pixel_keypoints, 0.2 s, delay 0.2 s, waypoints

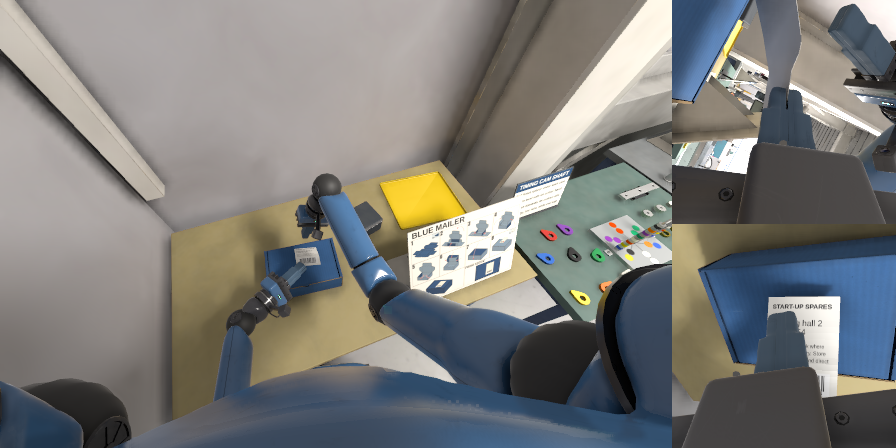R -100 30 838, -34 55 76, 91 -1 41, 0. L -110 136 799, 64 -59 49, -20 -75 -63, 0. Base. Head -6 56. Camera 1759, 0 -56 -83

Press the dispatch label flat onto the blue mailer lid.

R479480500 L434605500463561502465567502 B500500500 E501500
